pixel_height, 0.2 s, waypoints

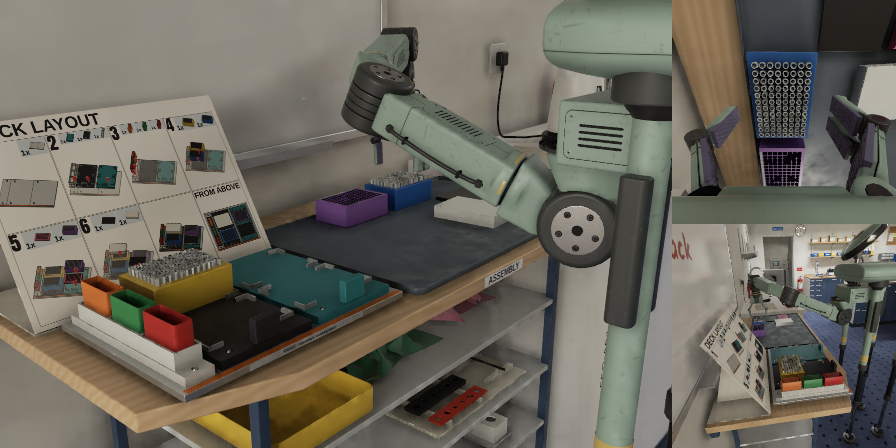R 127 315 1456, 0 100 -1, 73 -1 -68, 103. Base. Camera 403, -1 29 96, 100 2 0

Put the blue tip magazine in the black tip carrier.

R398167080501500500500
